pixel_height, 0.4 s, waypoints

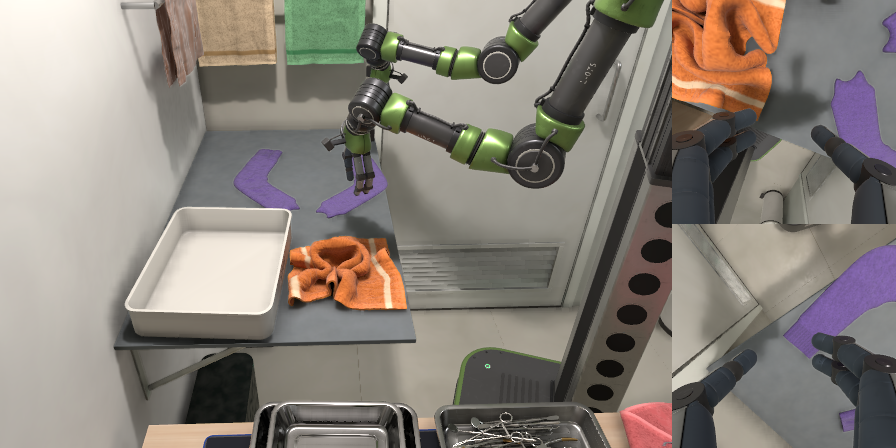R 131 625 1562, 0 100 -1, -47 -1 -89, 52, tips 0 -35 145, 12 34 147, -12 34 147. L 44 625 1115, 0 100 0, -35 0 94, 52, tips 0 35 146, 12 -34 147, -12 -34 147. Base. Camera 781, 0 56 83, 100 1 0

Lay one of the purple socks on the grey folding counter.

R379110157500500500501t500500500i500500500m500500500 L355181157500500500501t500500500i500499500m500499500 B506494506
